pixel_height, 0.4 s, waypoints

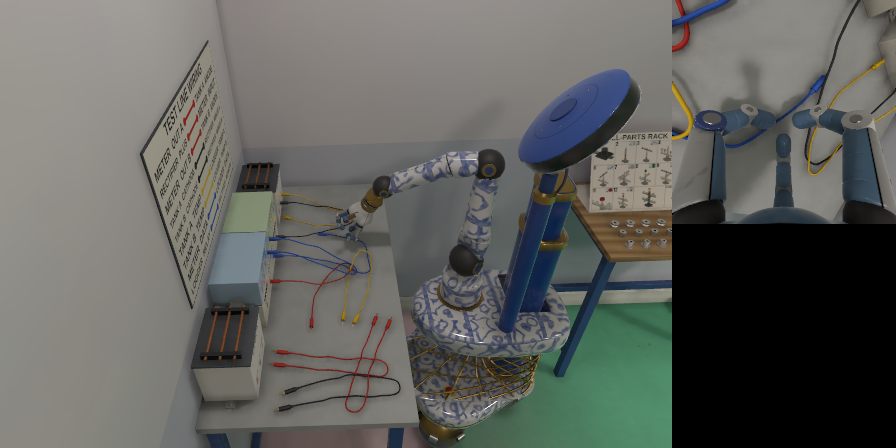R 1 1091 1310, -50 85 14, -17 -26 95, 23, tips 0 -19 132, 17 9 133, -17 9 133. Base. Camera 1134, -2 63 78, 100 3 0

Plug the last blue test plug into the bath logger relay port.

R330227040500489500500t500500500i500500500m500500500 B500500500
